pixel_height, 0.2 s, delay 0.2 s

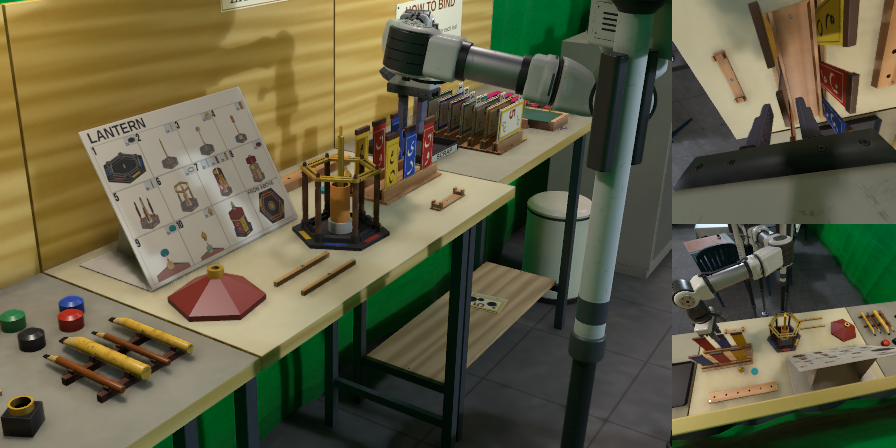R 170 527 1873, -2 100 1, -81 -2 58, 33. Base. Camera 677, 0 38 93, 100 0 0

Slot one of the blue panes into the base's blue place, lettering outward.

R410124151500500500467 B500500500
